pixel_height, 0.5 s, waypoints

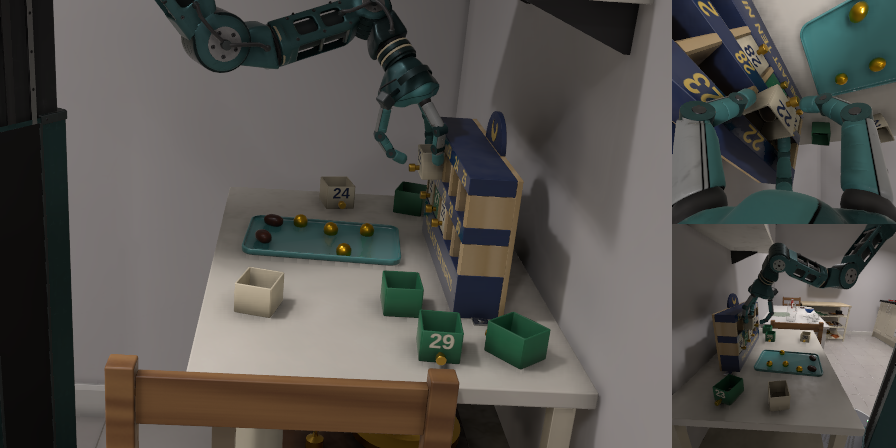R 169 402 1449, 27 96 2, -53 13 84, 63, tips 0 -45 152, 26 15 149, -39 22 153. Base. Camera 583, 2 35 94, 100 -7 0

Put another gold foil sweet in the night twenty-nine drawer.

R400152178500501501510t500499500i512507503m499500500 B500500500
